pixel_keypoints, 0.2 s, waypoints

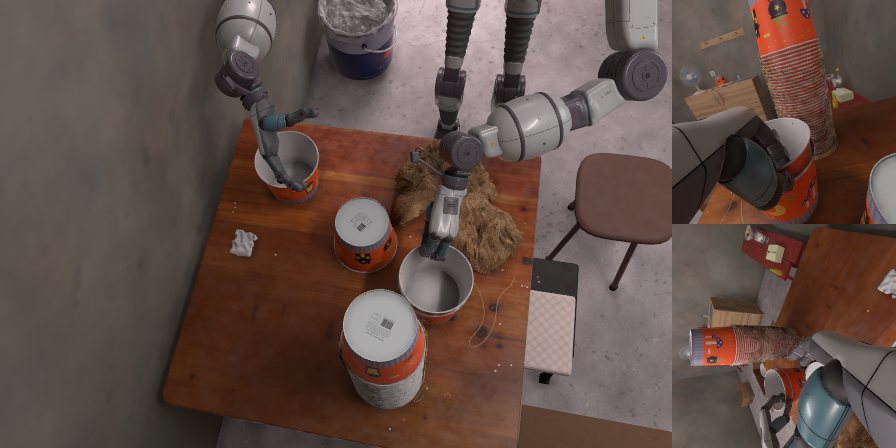R -62 -164 1451, 90 33 -28, -20 90 39, 119, tips 22 -31 142, 29 147 143, 5 147 143. L 222 55 1555, -20 61 77, -2 -79 62, 0, tips 25 -52 149, 31 -71 151, 7 -68 147. Camera 1619, -10 -40 -91

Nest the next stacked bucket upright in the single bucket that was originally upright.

R426368500t499500500i500500500m500501500 L605488502589528502590538502t500488494i499508497m500505497
